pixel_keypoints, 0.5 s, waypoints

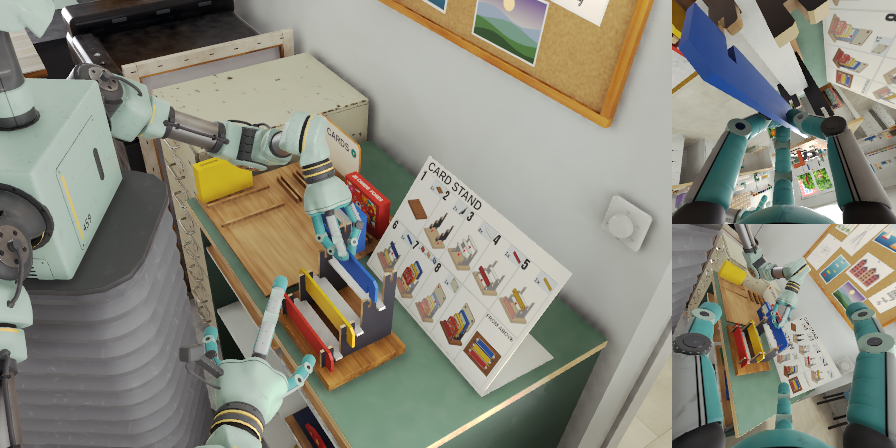R -96 144 839, 10 -55 83, 97 -14 -21, 142, tips 0 -82 147, 71 41 147, -71 41 147. L 17 55 1182, 30 94 18, 85 -35 40, 2, tips 0 11 147, 6 -5 145, -6 -5 145. Base. Camera 1017, 1 -77 -64

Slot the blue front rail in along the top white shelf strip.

R410757500375664500486646500t500500500m500500500 L488468511513550513502558511t501479487i490514491m509514492 B500500500
